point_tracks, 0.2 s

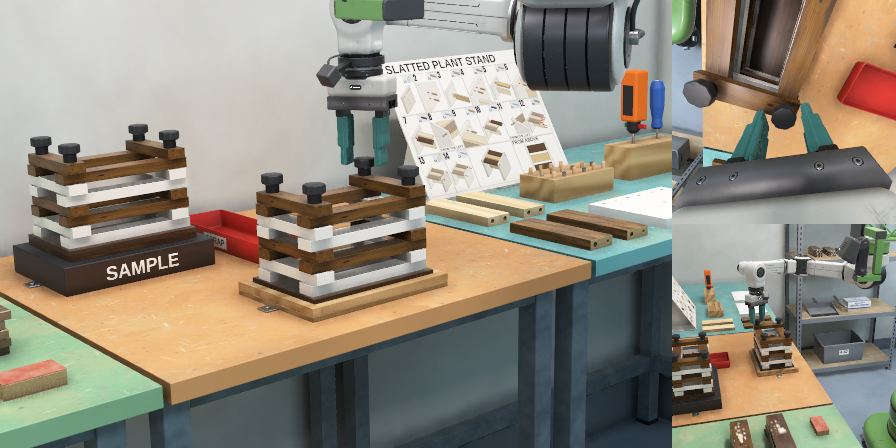R 42 -102 1695, 3 97 23, -92 -6 39, 44. Base. Camera 1280, -3 -97 -23
0: (360.7, 76.0, 1.667)
1: (382.7, 156.3, 1.682)
2: (343.6, 154.7, 1.708)
base: (0.000, 0.000, 0.000)

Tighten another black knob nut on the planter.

0: (361.2, 80.8, 1.669)
1: (370.3, 160.4, 1.692)
2: (355.7, 159.7, 1.701)
